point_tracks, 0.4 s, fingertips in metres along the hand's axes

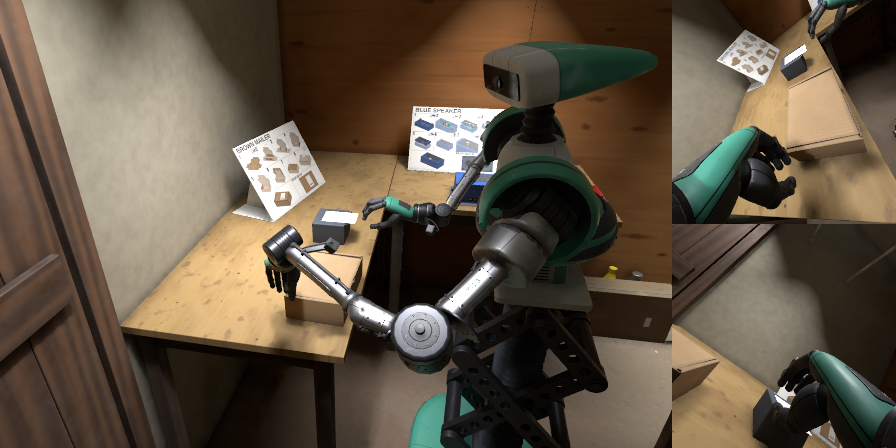R 106 -8 1422, -77 46 43, -60 -75 -27, 23, tips 15 30 123, 21 67 125, 4 69 125, -12 71 122, -28 72 110. L -106 163 1081, 1 88 47, 17 46 -87, 17, tips 15 -32 123, 21 -64 125, 4 -64 125, -12 -66 122, -28 -67 110. Base. Camera 1572, -1 -89 -46
0: (401.0, 202.0, 1.369)
1: (373.0, 225.8, 1.427)
2: (365.0, 215.4, 1.416)
3 thumb: (0.015, 0.030, 0.123)
4 index: (0.021, 0.067, 0.125)
5 middle: (0.004, 0.069, 0.125)
6 ring: (-0.012, 0.071, 0.122)
7 little: (-0.028, 0.072, 0.110)
10: (287.5, 248.1, 1.025)
11: (291.1, 295.9, 1.065)
12: (289.8, 286.8, 1.097)
13 thumb: (0.015, -0.032, 0.123)
14 index: (0.021, -0.064, 0.125)
15 middle: (0.004, -0.064, 0.125)
16 ring: (-0.012, -0.066, 0.122)
17 little: (-0.028, -0.067, 0.110)
base: (0.000, 0.000, 0.000)

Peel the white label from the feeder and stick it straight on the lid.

0: (402.2, 199.7, 1.458)
1: (372.9, 219.5, 1.514)
2: (365.8, 206.9, 1.497)
3 thumb: (0.015, 0.024, 0.124)
4 index: (0.021, 0.070, 0.125)
5 middle: (0.004, 0.070, 0.125)
10: (287.6, 248.0, 1.025)
11: (291.2, 296.3, 1.064)
12: (289.8, 286.3, 1.099)
13 thumb: (0.015, -0.029, 0.124)
15 middle: (0.004, -0.064, 0.126)
